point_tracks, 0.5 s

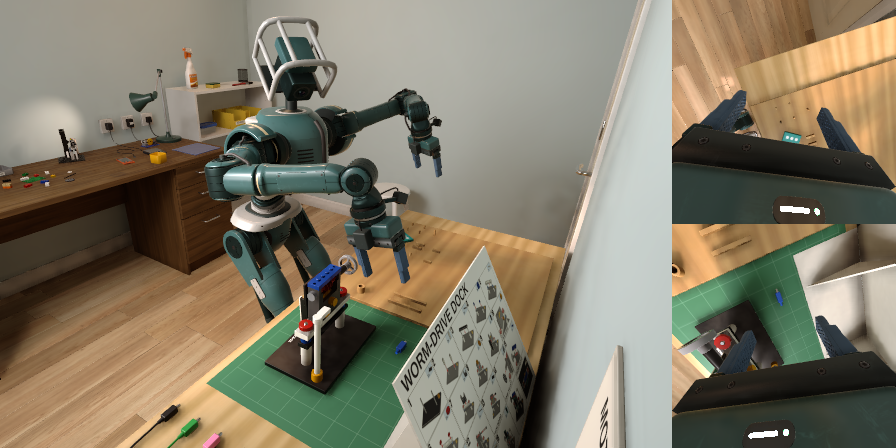R 101 100 833, 27 90 34, 72 4 -69, 84. L 319 -192 1412, 27 79 55, 47 39 -79, 100. Base. Camera 637, 3 -91 -42
0: (369.9, 218.9, 0.793)
1: (364.6, 269.0, 0.869)
2: (405.6, 275.3, 0.797)
10: (421.5, 136.1, 1.346)
11: (438.6, 172.4, 1.365)
12: (416.1, 162.8, 1.460)
base: (0.000, 0.000, 0.000)

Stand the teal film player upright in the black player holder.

0: (388.4, 204.4, 0.901)
1: (377.8, 255.2, 0.958)
2: (422.0, 246.4, 0.938)
10: (421.5, 136.0, 1.346)
11: (438.6, 172.4, 1.365)
12: (416.2, 162.8, 1.460)
